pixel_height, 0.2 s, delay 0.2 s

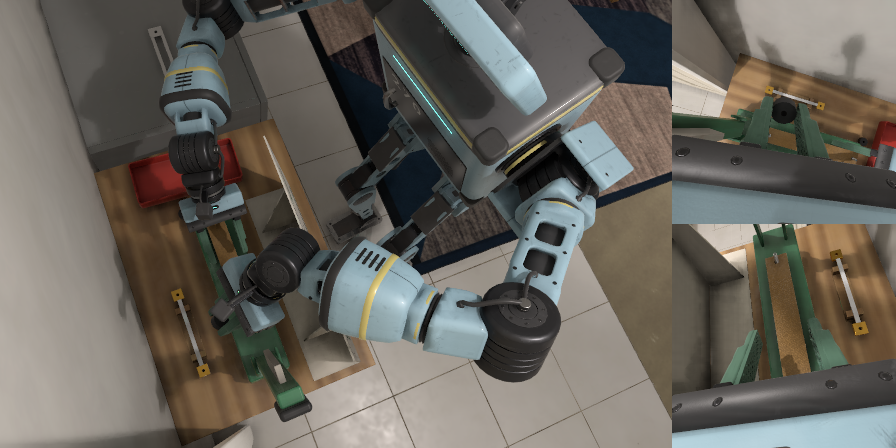R -71 1126 306, 28 70 -66, -92 1 -38, 52. L -65 973 149, -47 84 -27, -47 3 88, 25. Base. Camera 1264, 12 94 31, 99 -12 0

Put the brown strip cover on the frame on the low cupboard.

R234276138500500500500 L221319291500500500475 B500500500
